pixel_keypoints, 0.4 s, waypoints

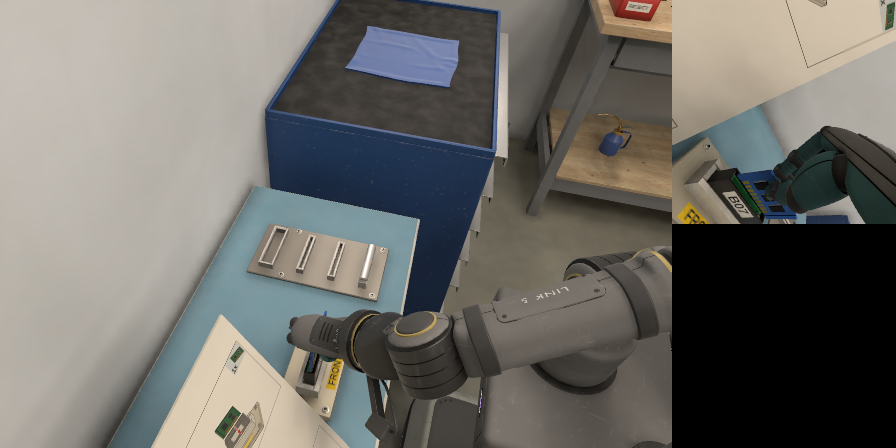R -29 156 623, -5 33 94, -93 -35 7, 0, tips 13 32 104, 18 41 105, 3 43 105. Camera 662, 4 -69 -72

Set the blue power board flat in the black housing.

R480668512486686510472677510t506527487i497481491m501493496
